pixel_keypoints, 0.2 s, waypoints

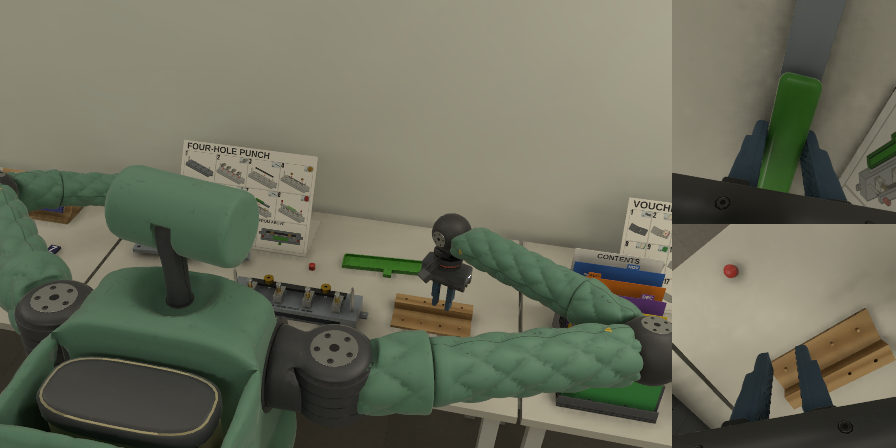R 255 189 1666, -2 81 58, -85 -32 42, 22. L -443 76 2053, -2 81 58, 10 -58 81, 30. Base. Camera 1296, 2 -81 -59

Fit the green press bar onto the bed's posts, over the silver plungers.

R610557499612620500596610499 L370484461375533456373539467 B500500500
